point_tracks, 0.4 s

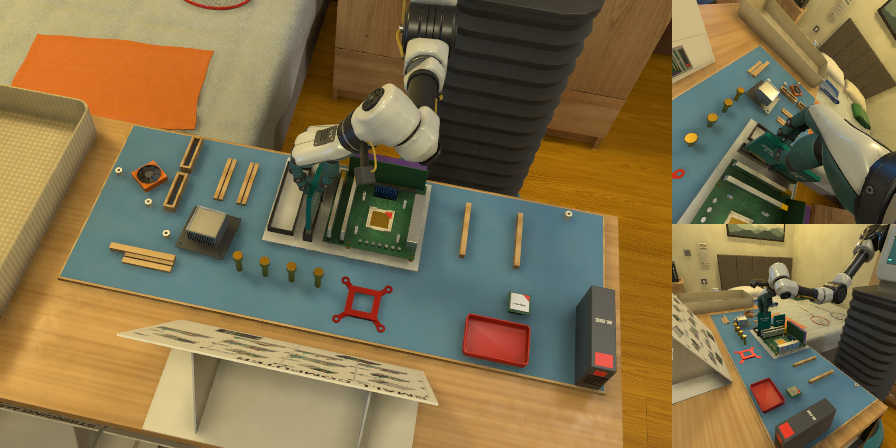R -39 -68 1212, -6 52 85, -98 -17 3, 4, tips 16 35 125, 24 55 126, 7 53 125, -11 43 56, -22 42 51. Base. Camera 1113, 5 -55 -83
0: (315.1, 140.2, 1.110)
1: (319.2, 184.8, 1.212)
2: (305.3, 182.3, 1.213)
3: (0.016, 0.035, 0.125)
4: (0.024, 0.055, 0.126)
5: (0.007, 0.053, 0.125)
6: (-0.011, 0.043, 0.056)
7: (-0.022, 0.042, 0.051)
base: (0.000, 0.000, 0.000)

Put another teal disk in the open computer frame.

0: (312.7, 140.0, 1.116)
1: (316.3, 185.2, 1.216)
2: (304.8, 183.9, 1.216)
3: (0.016, 0.047, 0.120)
4: (0.023, 0.050, 0.124)
5: (0.006, 0.046, 0.122)
7: (-0.022, 0.042, 0.052)
